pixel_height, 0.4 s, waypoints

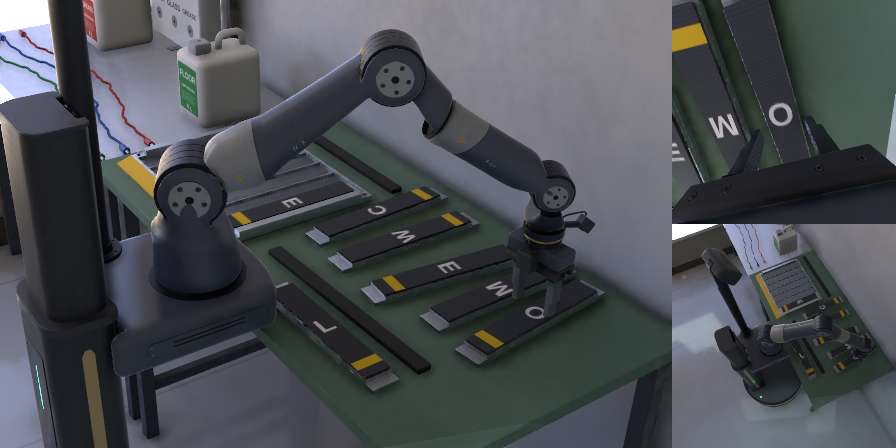R 360 971 1421, 0 100 0, 64 0 -77, 59. Base. Camera 1026, 1 50 87, 100 -2 0

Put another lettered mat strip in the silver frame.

R533309030500500499500 B500500500
